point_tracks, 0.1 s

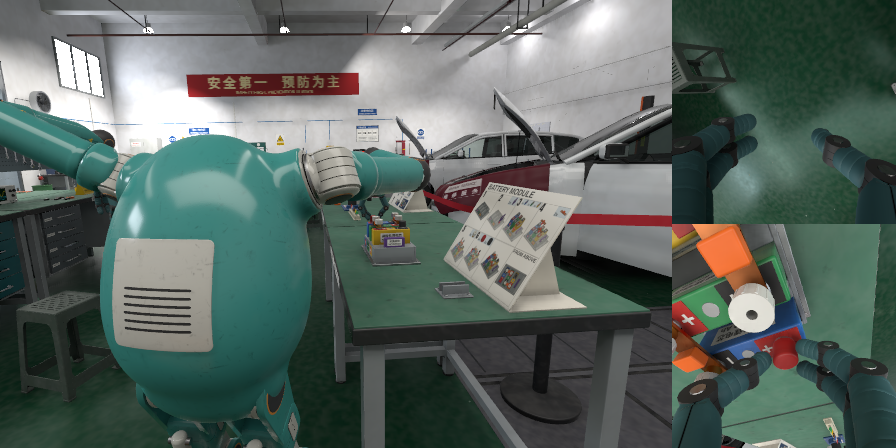R 143 -33 1396, 7 84 54, -97 -7 23, 22, tips 0 -20 146, 12 19 146, -12 19 147. L -737 -35 1188, -17 89 43, 74 40 -54, 50, tips 0 34 145, 12 -33 147, -12 -32 147. Base. Camera 378, -3 -98 -19
0: (372.2, 186.1, 1.332)
1: (378.1, 214.7, 1.391)
2: (367.1, 214.0, 1.401)
3: (0.000, -0.020, 0.146)
4: (0.012, 0.019, 0.146)
5: (-0.012, 0.019, 0.147)
10: (103.9, 177.2, 1.137)
11: (111.9, 216.4, 1.169)
12: (103.2, 208.1, 1.207)
13: (0.000, 0.034, 0.145)
14: (0.012, -0.033, 0.147)
15: (-0.012, -0.032, 0.147)
base: (0.000, 0.000, 0.000)

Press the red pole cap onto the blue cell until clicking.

0: (372.7, 183.1, 1.329)
1: (379.2, 211.9, 1.388)
2: (366.9, 211.1, 1.399)
3: (0.000, -0.022, 0.146)
4: (0.012, 0.021, 0.146)
5: (-0.012, 0.022, 0.147)
10: (103.9, 177.3, 1.137)
11: (111.9, 216.5, 1.169)
12: (103.3, 208.2, 1.207)
13: (0.000, 0.034, 0.146)
14: (0.012, -0.032, 0.147)
15: (-0.012, -0.033, 0.147)
